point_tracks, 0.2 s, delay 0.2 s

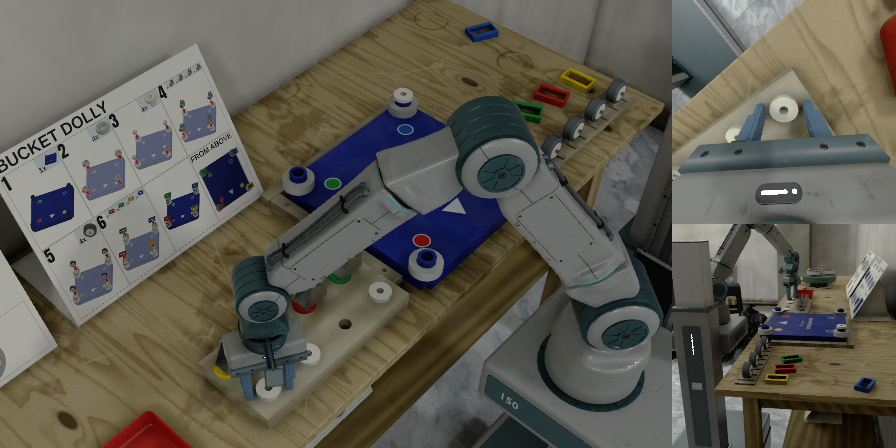R -100 240 1372, 0 69 72, -95 21 -21, 50. Base. Camera 1200, 1 -69 -72
0: (263.2, 335.8, 1.285)
1: (290.1, 378.8, 1.379)
2: (244.4, 390.6, 1.365)
base: (0.000, 0.000, 0.000)

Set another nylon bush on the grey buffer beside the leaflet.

0: (262.4, 329.2, 1.275)
1: (280.8, 375.3, 1.366)
2: (252.6, 382.6, 1.357)
